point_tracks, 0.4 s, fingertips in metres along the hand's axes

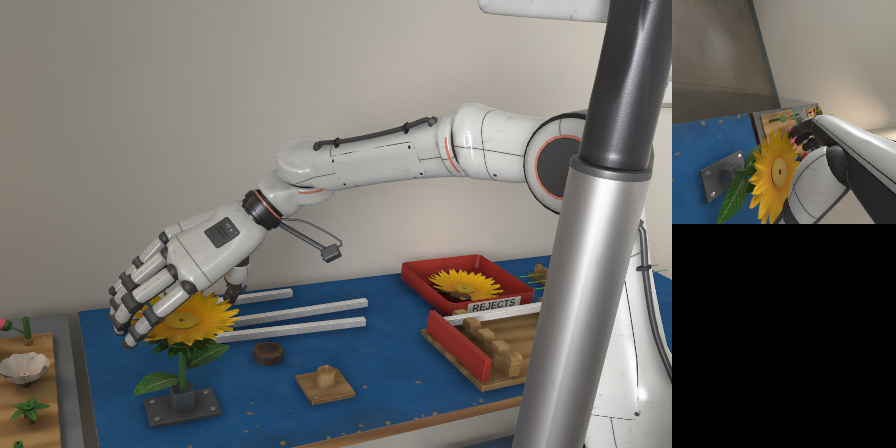R -230 138 994, -45 67 59, -64 21 -74, 136, tips 21 -25 169, 30 163 168, 6 163 169, -18 159 167, -40 154 142. Base. Camera 659, 8 -93 -35
0: (209.3, 264.1, 0.923)
1: (222.1, 299.2, 1.052)
2: (137.5, 331.9, 0.936)
3 thumb: (0.021, -0.025, 0.169)
4 index: (0.030, 0.163, 0.168)
5 middle: (0.006, 0.163, 0.169)
6 ring: (-0.018, 0.159, 0.167)
7 little: (-0.040, 0.154, 0.142)
base: (0.000, 0.000, 0.000)

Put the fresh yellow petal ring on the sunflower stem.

0: (209.6, 273.2, 0.928)
1: (222.2, 307.2, 1.056)
2: (138.2, 340.6, 0.941)
3 thumb: (0.021, -0.019, 0.171)
4 index: (0.029, 0.157, 0.170)
5 middle: (0.006, 0.160, 0.170)
7 little: (-0.040, 0.155, 0.140)
base: (0.000, 0.000, -0.001)
